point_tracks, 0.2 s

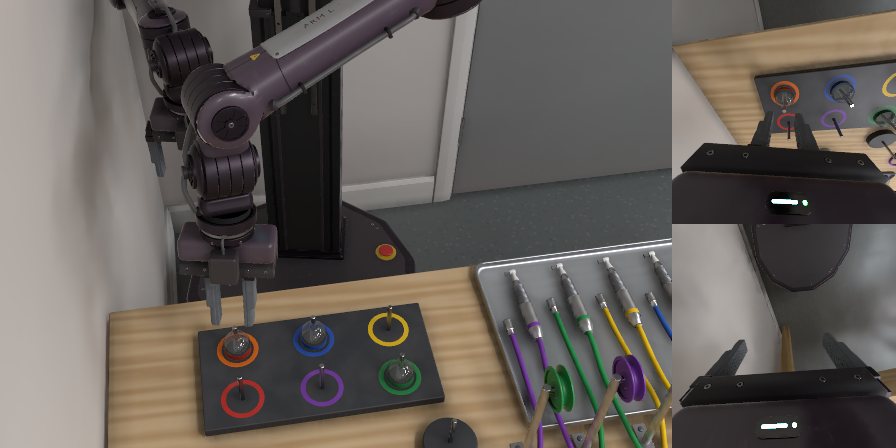R -207 -84 1303, 0 67 74, 100 4 -3, 110. L -128 111 1059, -1 84 54, 100 4 -3, 30. Camera 947, 0 -67 -74
0: (189.4, 106.8, 1.215)
1: (156.9, 166.0, 1.306)
2: (241.6, 169.2, 1.301)
10: (226.5, 231.7, 0.994)
11: (251.8, 313.6, 1.058)
12: (211.8, 312.0, 1.060)

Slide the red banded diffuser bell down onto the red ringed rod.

0: (189.3, 106.8, 1.215)
1: (156.8, 166.1, 1.306)
2: (241.5, 169.3, 1.301)
10: (226.8, 234.4, 0.998)
11: (252.1, 315.8, 1.061)
12: (212.2, 314.1, 1.063)
